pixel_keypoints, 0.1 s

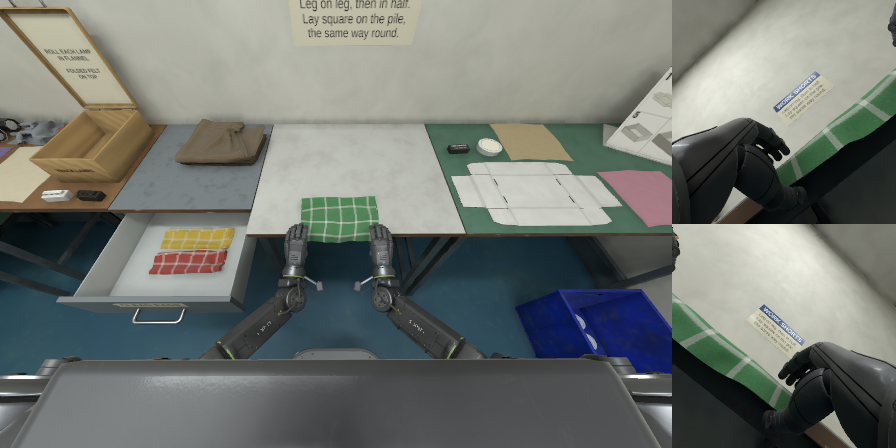R 115 34 716, -6 -53 85, -3 -85 -53, 40, tips 12 13 104, 17 65 105, 3 66 105, -10 67 102, -23 68 92. L -99 34 717, 6 -53 85, -3 85 53, 41, tips 13 -12 104, 18 -65 105, 4 -66 105, -10 -67 102, -23 -69 92. Base. Head 0 56. Camera 1388, 0 -56 -83

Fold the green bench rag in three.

R543553493534526490535506496t500504500i500496500m500495500r500495500l500496500 L460553492469526490468506496t500496500i500504500m500504500r500505500l500504500 B500500500 E499500
